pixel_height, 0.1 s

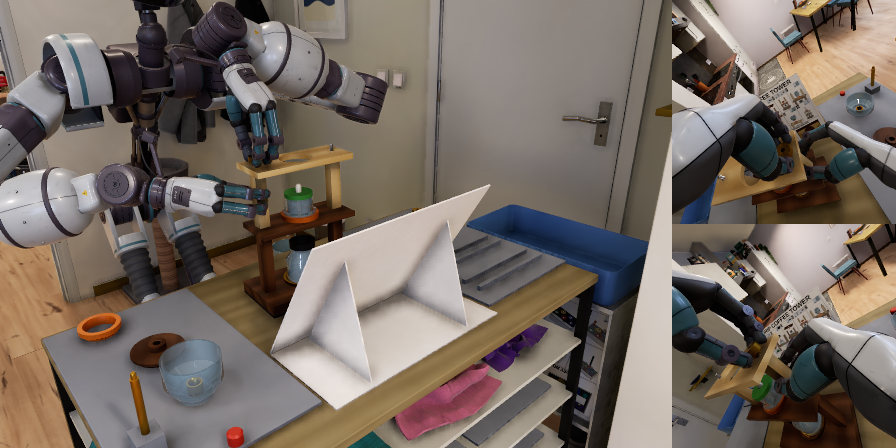R -170 343 1004, 81 25 52, 54 0 -84, 18, tips 21 39 153, 30 77 154, 5 78 154. L -165 260 1007, 0 100 0, -68 0 73, 23, tips 21 -36 153, 34 -79 154, 9 -79 154. Base. Camera 588, -1 38 93, 100 3 0

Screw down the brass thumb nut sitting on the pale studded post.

R256195244500500500485t503533487i499473489m501489496 L254153328501500499482t504468489i498514495m499515494 B500500500
